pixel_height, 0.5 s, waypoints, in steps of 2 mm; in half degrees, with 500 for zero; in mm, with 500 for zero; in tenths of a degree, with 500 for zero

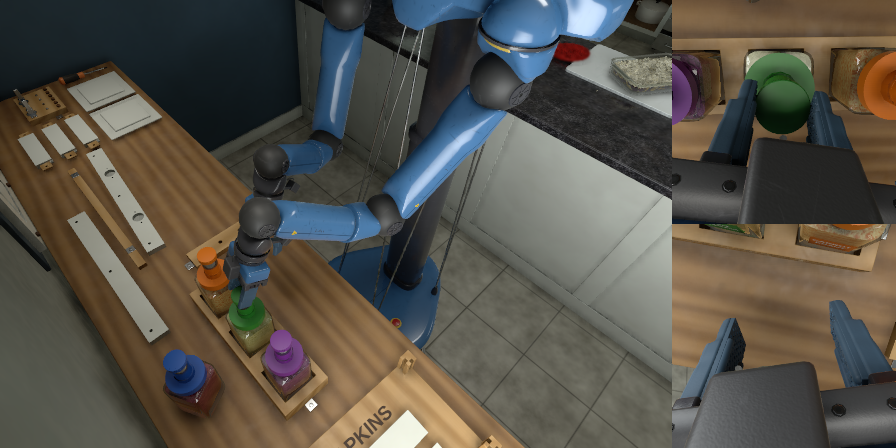R -168 840 606, -16 94 -30, -89 0 46, 70. L -197 801 443, -29 94 -18, -52 0 85, 43. Base. Camera 1913, 1 78 62, 100 -1 0

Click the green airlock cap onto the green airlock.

R263242536 L239292556500500500513 B500500500
